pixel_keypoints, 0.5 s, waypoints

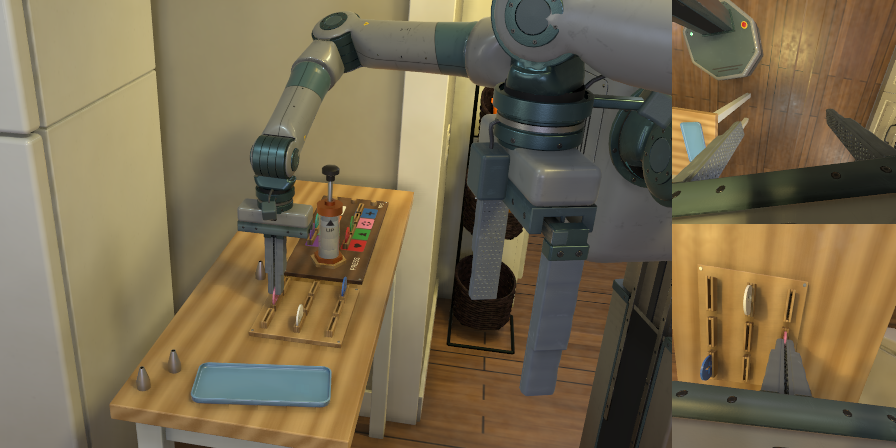R -113 117 1385, -3 90 43, -98 -11 16, 2. L 144 86 613, -3 90 43, 11 43 -90, 128. Base. Camera 1548, 3 -91 -42

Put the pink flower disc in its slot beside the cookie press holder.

R443445507447532507439531506 L689455500701734500643587500 B500500500
